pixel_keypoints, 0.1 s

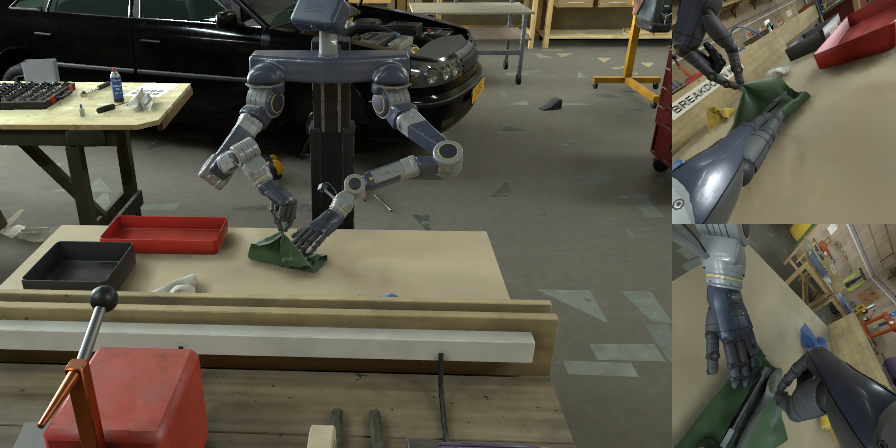R -151 9 1878, -5 97 26, 95 12 -30, 0, tips 15 40 123, 16 54 124, 7 45 63, -11 43 56, -22 42 51. L -71 84 2025, -21 91 35, 65 -13 75, 30, tips 55 -104 75, 27 -143 97, 4 -153 102, -18 -144 98, -39 -123 85. Base. Camera 1744, -1 -90 -43

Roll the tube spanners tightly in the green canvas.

R447442500t503524489i505477488m500499501r500500500l500500500 L482485500478536499469539502t500500500m500500500r500500500l500500500 B500500500
